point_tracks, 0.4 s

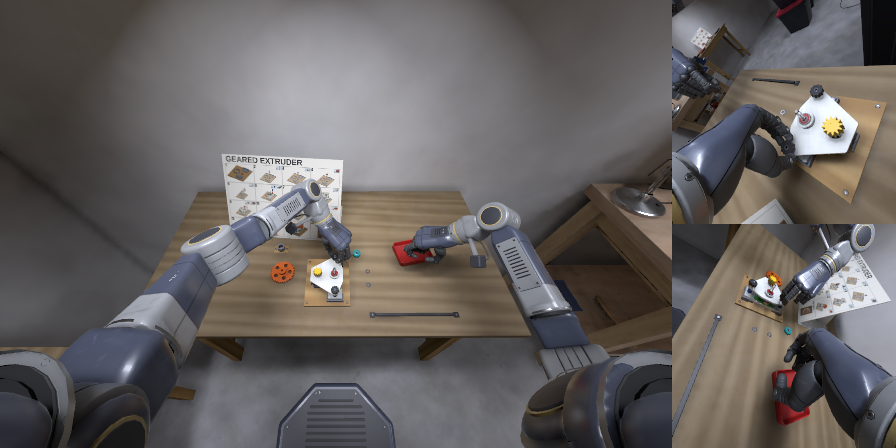R 251 105 702, 0 64 77, -94 -26 22, 10, tips 17 29 107, 18 65 108, 6 43 74, -10 40 66, -21 39 60. L -1 105 773, 0 64 77, -81 -45 37, 17, tips 15 -28 124, 24 -60 126, 6 -61 125, -10 -43 56, -22 -42 51. Base. Head 0 50. Camera 733, 0 -64 -77
0: (432.1, 233.7, 0.610)
1: (424.5, 259.6, 0.699)
2: (414.3, 256.7, 0.705)
3: (0.017, 0.029, 0.107)
4: (0.018, 0.065, 0.108)
5: (0.006, 0.043, 0.074)
6: (-0.010, 0.040, 0.066)
7: (-0.021, 0.039, 0.060)
10: (334.6, 232.8, 0.681)
11: (330.0, 252.3, 0.780)
12: (339.3, 258.1, 0.766)
13: (0.015, -0.028, 0.124)
14: (0.024, -0.060, 0.126)
15: (0.006, -0.061, 0.125)
16: (-0.010, -0.043, 0.056)
17: (-0.022, -0.042, 0.051)
base: (0.000, 0.000, 0.000)
head: (0.000, 0.873)

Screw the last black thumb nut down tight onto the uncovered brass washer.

0: (432.0, 233.7, 0.610)
1: (424.5, 259.6, 0.699)
2: (414.3, 256.7, 0.706)
6: (-0.010, 0.040, 0.065)
10: (334.9, 233.0, 0.681)
11: (329.3, 252.3, 0.781)
12: (340.4, 258.3, 0.766)
13: (0.014, -0.025, 0.125)
14: (0.024, -0.063, 0.126)
15: (0.006, -0.064, 0.125)
